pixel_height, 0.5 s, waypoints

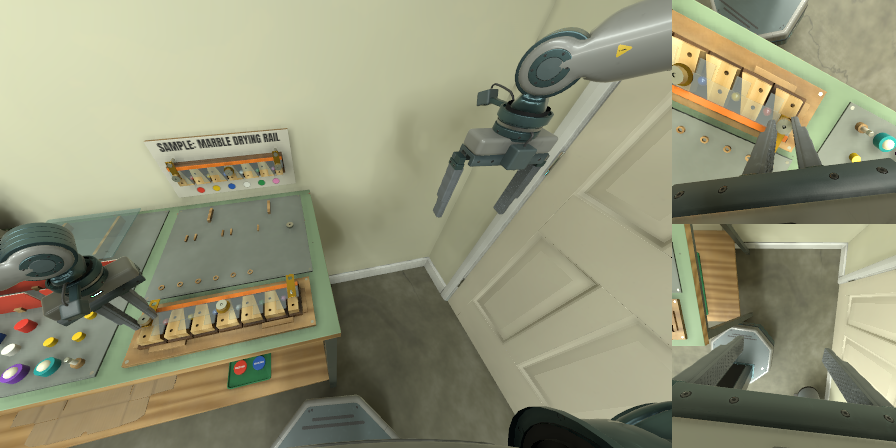R 290 323 363, 0 100 0, 100 0 7, 128. L -458 536 211, -1 100 -1, -68 -1 -74, 25. Base. Camera 600, 0 72 70, 100 0 0

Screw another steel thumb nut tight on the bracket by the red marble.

R469207277 L143317061500636499476 B500500500
